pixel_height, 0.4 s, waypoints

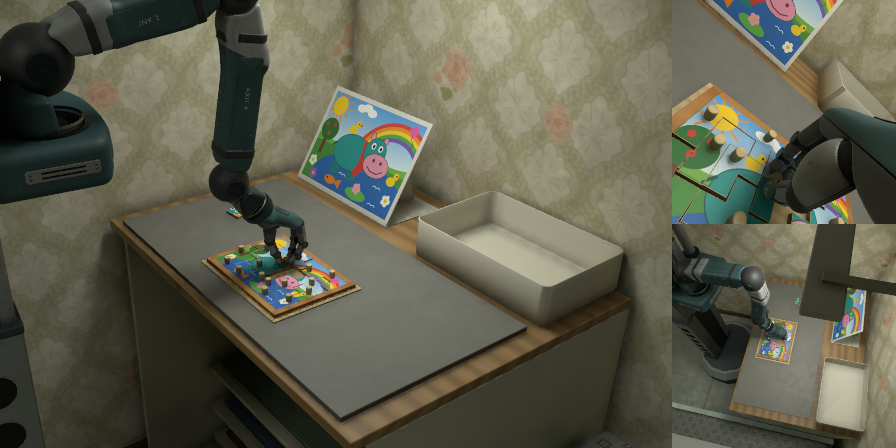R -89 809 1432, 4 100 3, 87 -5 49, 8, tips 15 34 125, 21 59 126, 4 54 126. Camera 850, 1 45 89, 100 -2 0

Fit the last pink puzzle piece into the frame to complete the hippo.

R280242062500500500520t500491500i500509500m500515500
